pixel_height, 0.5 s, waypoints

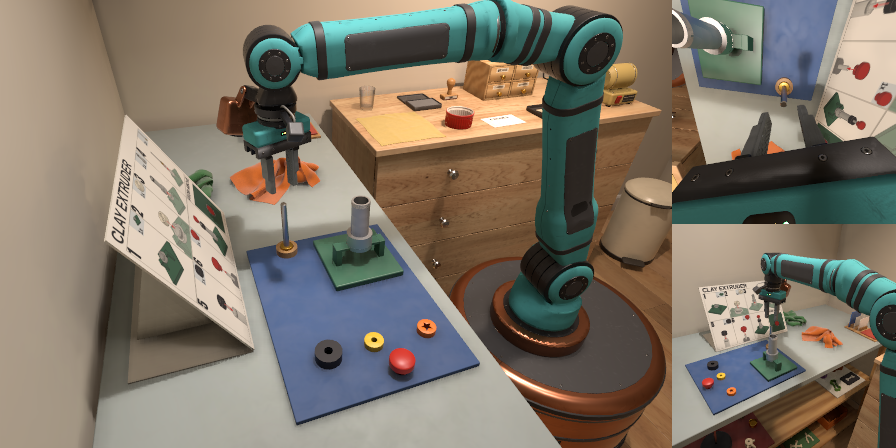R -98 402 700, 0 100 0, -76 1 -64, 38. Camera 578, 0 58 82, 100 -1 0

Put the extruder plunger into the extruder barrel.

R283210111500500501500
